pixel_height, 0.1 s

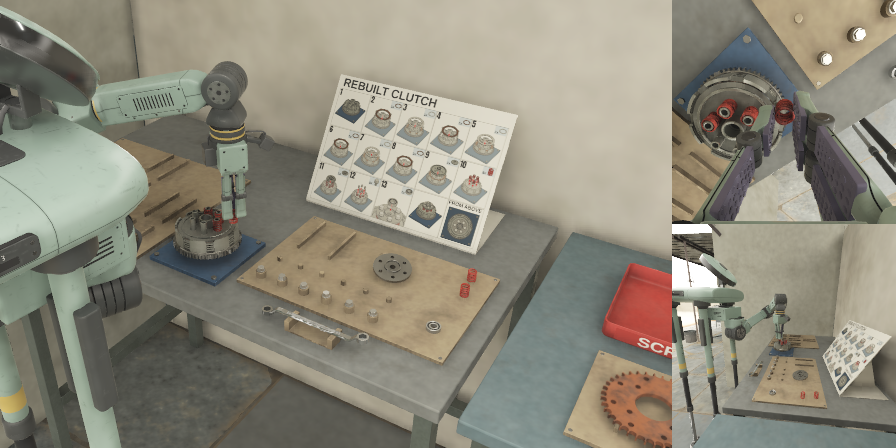R -180 722 1207, 1 100 0, 35 0 -94, 16. Base. Camera 856, 1 53 85, 100 -3 0

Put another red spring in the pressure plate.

R210201135499504501495 B500500500
